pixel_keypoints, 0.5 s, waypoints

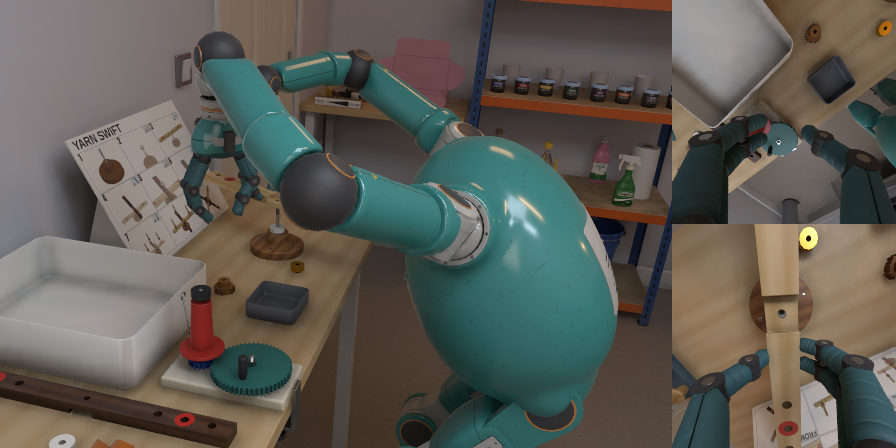R -161 -74 1449, -4 94 34, -62 24 -75, 28, tips 0 -23 145, 12 22 146, -12 22 146. L -181 -24 1037, -6 93 37, 86 -14 49, 37, tips 0 28 145, 12 -26 146, -12 -26 146. Base. Camera 617, 6 -92 -38

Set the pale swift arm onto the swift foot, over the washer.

R427377504432454500422459507t500526489i500477491m500478492 L385365500403472501367479499t500499500i500500500m500500500
